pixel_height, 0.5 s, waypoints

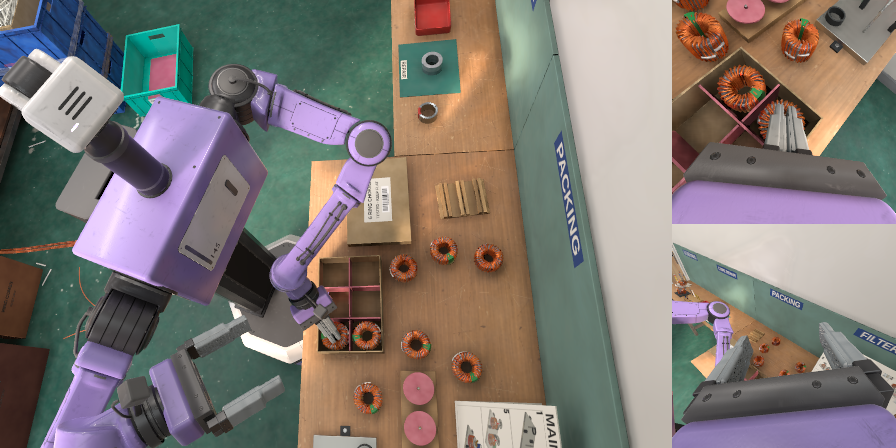R -202 584 44, 81 29 51, 58 -29 -76, 94. L -188 1105 130, 37 74 -57, -84 0 -54, 4. Base. Camera 1165, -15 92 35, 99 16 0

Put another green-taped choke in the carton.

R291411536504518509418 L332330099500500500496 B500500500
